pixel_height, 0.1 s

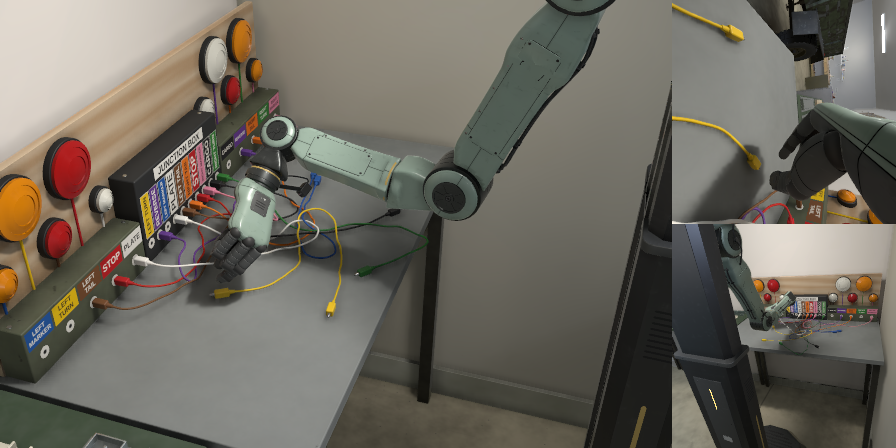R -216 816 1139, -63 76 -12, 18 0 -98, 11, tips 19 35 149, 21 77 150, 8 52 89, -13 48 79. Base. Camera 880, -1 54 84, 100 1 0

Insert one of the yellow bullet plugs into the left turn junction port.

R223272054500497500501t500500500i500500501m500500500r500500500
